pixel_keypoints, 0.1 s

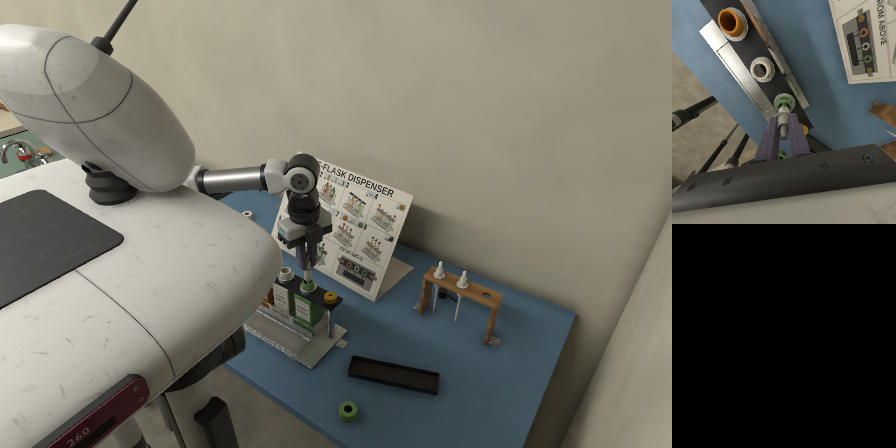R -65 86 1025, 1 83 55, 81 -33 48, 14. Base. Camera 852, -1 -83 -56

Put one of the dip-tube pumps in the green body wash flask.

R468495508467563511475558504 B500500500
